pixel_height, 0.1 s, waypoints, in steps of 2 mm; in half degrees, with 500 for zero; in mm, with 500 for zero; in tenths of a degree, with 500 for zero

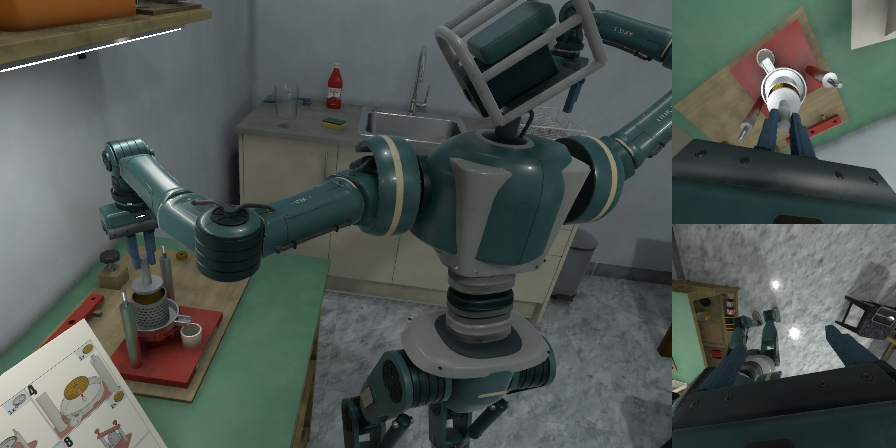R 543 242 1100, 0 100 0, 97 0 25, 110. L -329 508 716, 0 100 0, -78 0 -63, 17. Base. Camera 1533, 4 49 87, 100 -8 0

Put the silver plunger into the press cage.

R547106646 L143258512500500500493 B500500500
